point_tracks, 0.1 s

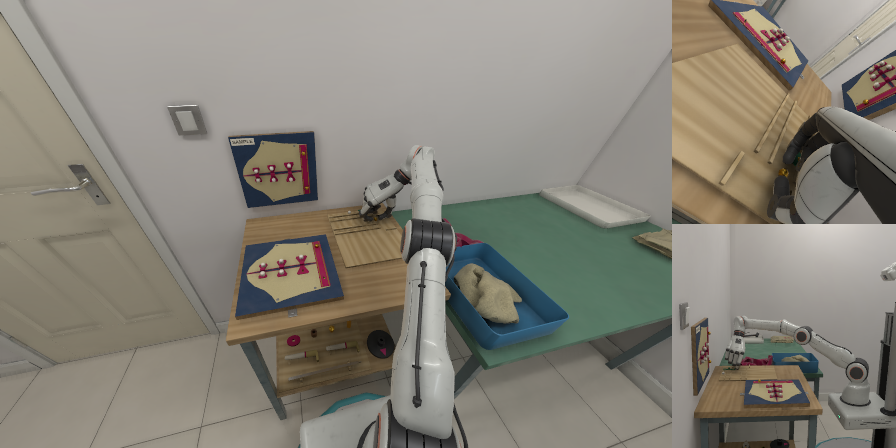R 163 -17 935, -4 69 72, -97 13 -18, 10, tips 24 45 154, 25 90 156, 9 62 105, -14 57 94, -30 56 85. Base. Head -14 37. Camera 553, 0 -80 -60
0: (379.2, 196.5, 0.848)
1: (377.5, 218.4, 0.938)
2: (370.7, 219.4, 0.932)
3: (0.024, 0.045, 0.154)
4: (0.025, 0.090, 0.156)
5: (0.009, 0.062, 0.105)
6: (-0.014, 0.057, 0.094)
7: (-0.030, 0.056, 0.085)
base: (0.000, 0.000, 0.000)
head: (-0.238, 0.638)

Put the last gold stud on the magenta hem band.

0: (379.2, 196.5, 0.848)
1: (376.9, 218.4, 0.937)
2: (371.3, 219.2, 0.933)
3: (0.024, 0.049, 0.154)
4: (0.025, 0.087, 0.156)
7: (-0.031, 0.056, 0.084)
